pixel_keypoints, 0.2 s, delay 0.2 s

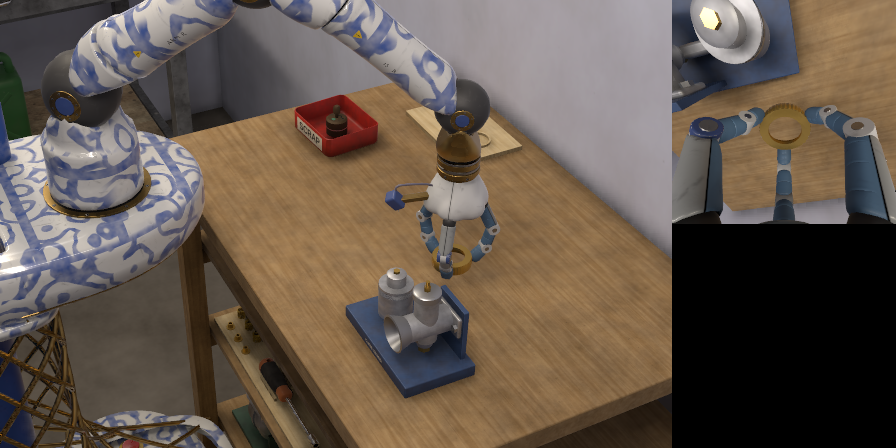R 170 47 1633, 1 80 60, 30 -57 76, 52, tips 0 -33 146, 30 18 146, -29 17 146. Base. Camera 1094, 0 -80 -60

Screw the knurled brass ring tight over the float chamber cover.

R591410460585535464590498459t500520493i475485489m524485489 B500500500
